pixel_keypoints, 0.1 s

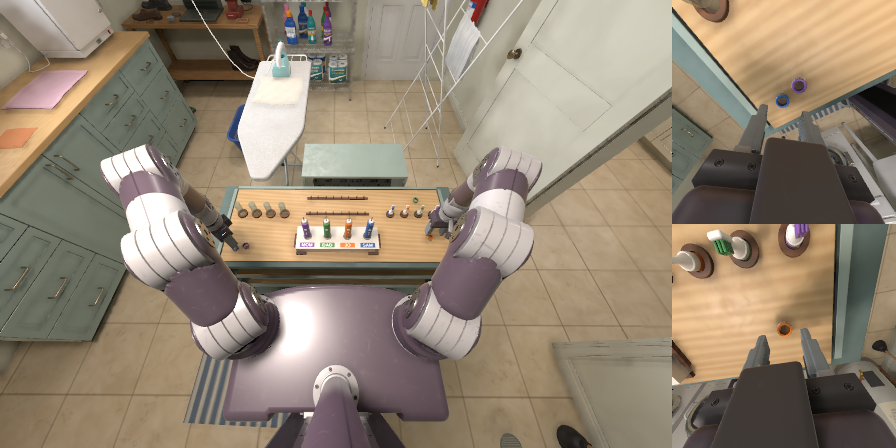R 393 30 893, 0 49 87, 100 1 0, 46. L -406 59 850, 1 50 87, 74 58 -35, 46. Base. Head 0 60. Camera 858, 0 -50 -87

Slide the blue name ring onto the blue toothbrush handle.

R610486500 L379504521398534518388519518 B500500500
